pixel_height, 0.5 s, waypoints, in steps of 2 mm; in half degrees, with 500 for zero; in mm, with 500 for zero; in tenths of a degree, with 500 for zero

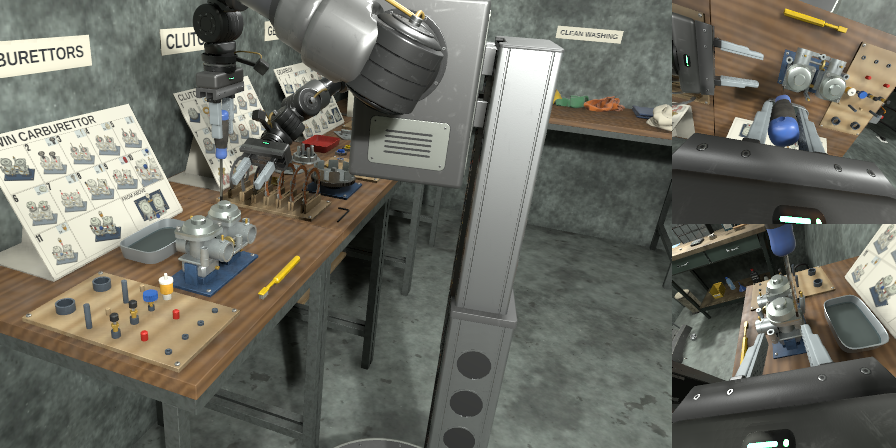R -173 420 1187, -33 42 -84, -93 0 37, 48. L -216 292 1126, 2 100 1, -33 2 -95, 33. Base. Camera 1428, 3 40 92, 100 -6 0

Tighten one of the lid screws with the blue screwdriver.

R247180504 L221128568497367501467 B500500500
